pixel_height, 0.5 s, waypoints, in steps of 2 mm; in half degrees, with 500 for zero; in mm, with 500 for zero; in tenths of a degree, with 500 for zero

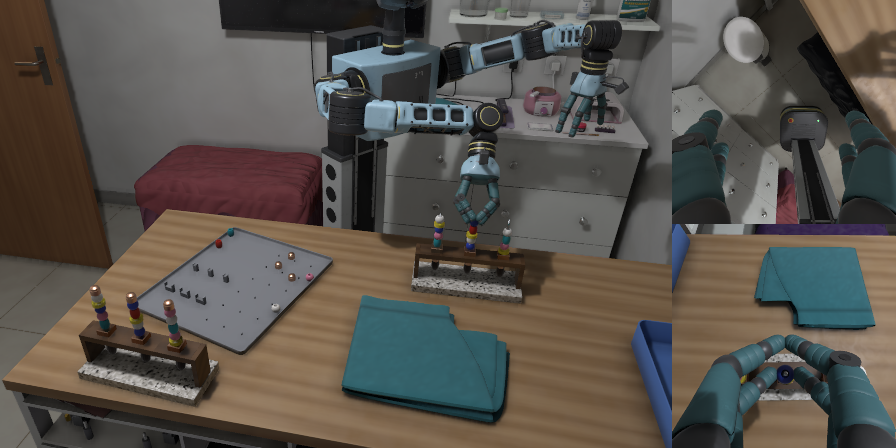R 303 614 1040, -13 76 -64, -98 0 19, 0, tips 19 -6 130, 19 7 130, -19 17 131, -19 -14 131. L 624 518 1343, 0 100 0, -78 0 -62, 112, tips 19 66 131, 19 -66 131, -19 -66 131, -19 66 131. Base. Camera 1657, 0 52 86, 100 0 0

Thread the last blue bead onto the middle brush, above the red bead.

R475216521500500500527t500484501i500515501m500505500r500493500 L579123570 B500500500
